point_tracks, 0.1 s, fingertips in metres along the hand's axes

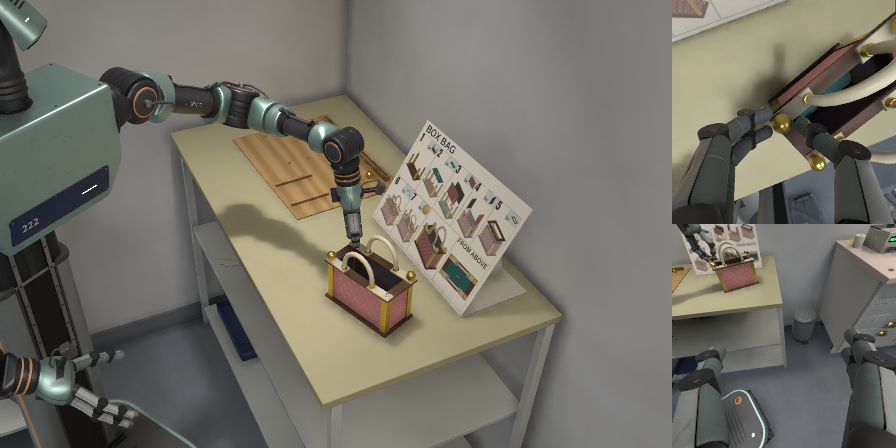R -374 282 1303, 81 22 55, 34 59 -73, 126, tips 0 -75 146, 12 74 147, -12 74 147. L 45 30 1751, 12 85 51, 6 50 -86, 24, tips 0 21 145, 12 -20 147, -12 -20 146. Base. Camera 1251, 1 -78 -62
0: (50.6, 377.8, 1.237)
1: (115.4, 354.8, 1.356)
2: (126.1, 417.7, 1.249)
3 thumb: (0.000, -0.075, 0.146)
4 index: (0.012, 0.074, 0.147)
5 middle: (-0.012, 0.074, 0.147)
10: (348.4, 190.8, 1.690)
11: (354.9, 240.6, 1.732)
12: (353.4, 230.9, 1.770)
13 thumb: (0.000, 0.021, 0.145)
14 index: (0.012, -0.020, 0.147)
15 middle: (-0.012, -0.020, 0.146)
base: (0.000, 0.000, 0.000)

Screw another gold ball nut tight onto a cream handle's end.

0: (50.6, 377.7, 1.237)
1: (115.4, 354.7, 1.356)
2: (126.1, 417.6, 1.249)
10: (349.6, 191.6, 1.690)
11: (358.5, 239.2, 1.739)
12: (350.8, 233.2, 1.765)
13 thumb: (0.000, 0.016, 0.145)
14 index: (0.012, -0.015, 0.147)
15 middle: (-0.012, -0.015, 0.146)
